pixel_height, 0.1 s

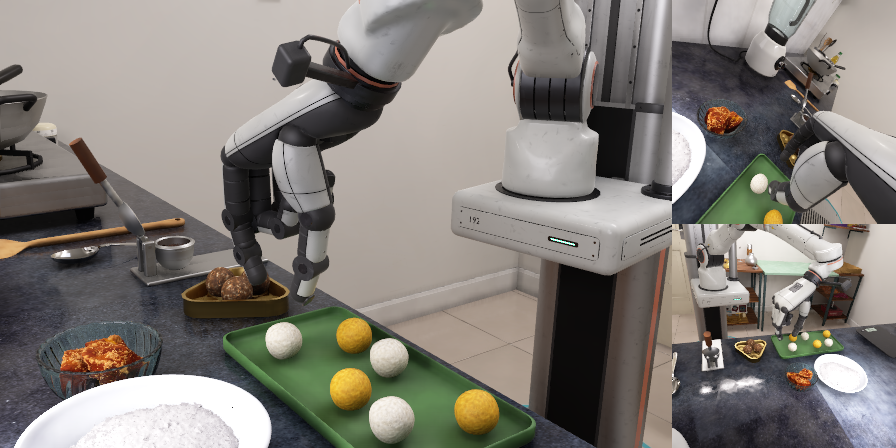R -54 231 632, 0 100 1, -72 -1 69, 23, tips 21 36 177, 21 98 178, 9 62 103, -14 57 94, -31 56 85. Camera 309, 0 28 96, 100 0 0

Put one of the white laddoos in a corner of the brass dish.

R282290069498495500499t500499500i499500500m500500501r500500500l500500500
